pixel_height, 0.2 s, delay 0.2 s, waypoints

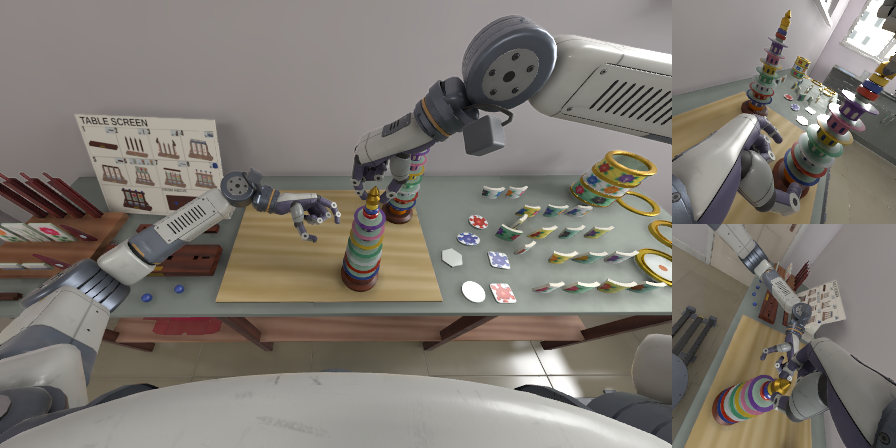R 66 276 279, 0 100 -2, -97 1 25, 9, tips 15 30 124, 15 63 125, 7 44 64, -10 41 57, -21 40 52. L -24 441 325, 61 50 -61, -71 0 -71, 41, tips 15 -9 117, 15 -86 118, 7 -43 74, -10 -40 66, -21 -39 59. Base. Head 0 52. Camera 600, 0 79 62, 100 0 0

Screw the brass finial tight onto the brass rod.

R373195322500592499491t501509498i501490497m500501498r499503499l500500500 L325229159500499501501t500501501i500500500m500500499r500499499l500500500 B500500500 E500500
